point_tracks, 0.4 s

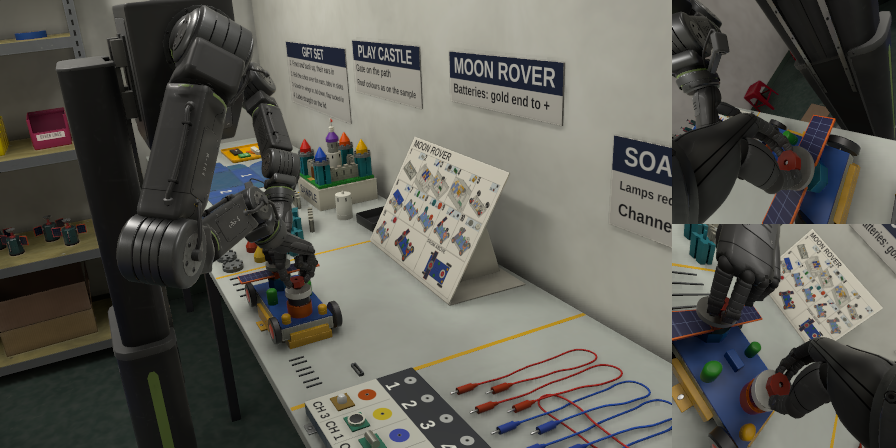R -78 109 1253, 9 93 35, 77 -28 57, 24, tips 10 20 104, 20 57 105, 5 57 105, -8 35 48, -18 34 43. L -131 70 1372, 10 93 35, 15 -36 92, 23, tips 14 -20 104, 19 -54 105, 5 -56 104, -8 -34 49, -18 -33 44. Base. Camera 1451, -9 -93 -35
0: (288.6, 221.3, 1.212)
1: (286.3, 281.9, 1.241)
2: (304.2, 274.5, 1.266)
3: (0.010, 0.020, 0.104)
4: (0.020, 0.057, 0.105)
5: (0.005, 0.057, 0.105)
6: (-0.008, 0.035, 0.048)
7: (-0.018, 0.034, 0.043)
10: (266.7, 203.0, 1.330)
11: (276.7, 251.5, 1.392)
12: (271.9, 259.6, 1.352)
13: (0.014, -0.020, 0.104)
14: (0.019, -0.054, 0.105)
15: (0.005, -0.056, 0.104)
16: (-0.008, -0.034, 0.049)
17: (-0.018, -0.033, 0.044)
base: (0.000, 0.000, 0.000)

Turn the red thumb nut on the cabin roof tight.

0: (287.9, 221.2, 1.211)
1: (288.5, 280.2, 1.246)
2: (301.7, 275.9, 1.259)
3: (0.016, 0.038, 0.099)
4: (0.019, 0.051, 0.103)
5: (0.005, 0.050, 0.102)
6: (-0.009, 0.035, 0.047)
7: (-0.017, 0.034, 0.043)
10: (268.8, 202.5, 1.331)
11: (281.3, 252.9, 1.381)
12: (270.4, 257.0, 1.365)
13: (0.012, -0.037, 0.099)
14: (0.019, -0.050, 0.103)
15: (0.005, -0.052, 0.102)
16: (-0.008, -0.035, 0.048)
17: (-0.018, -0.034, 0.043)
